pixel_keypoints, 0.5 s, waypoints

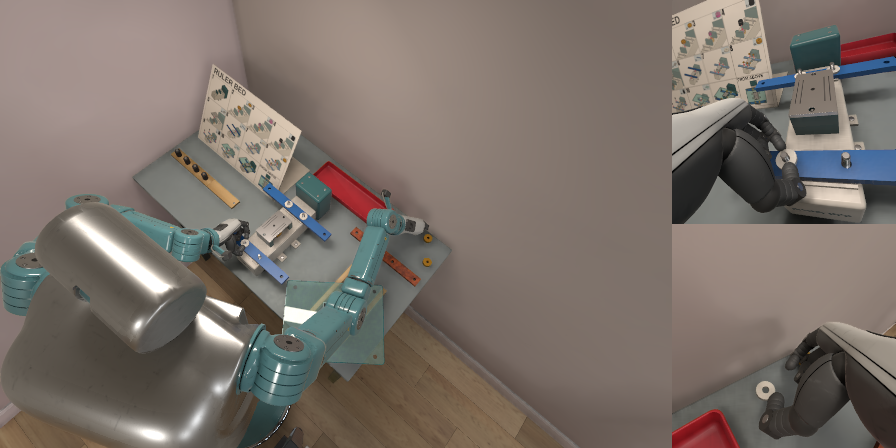R 240 3 1237, 2 3 100, 98 20 -3, 21, tips 17 22 107, 17 72 108, 6 44 74. L -270 59 1112, 31 50 81, -19 87 -46, 10, tips 18 -28 106, 18 -63 108, 6 -44 67. Base. Camera 1120, 7 -44 -90

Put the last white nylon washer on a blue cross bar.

R577498500562497500577502500t500500500i500500500m500500500 L387499505409533506411524503t500498498i500504499m500500500 B500500500
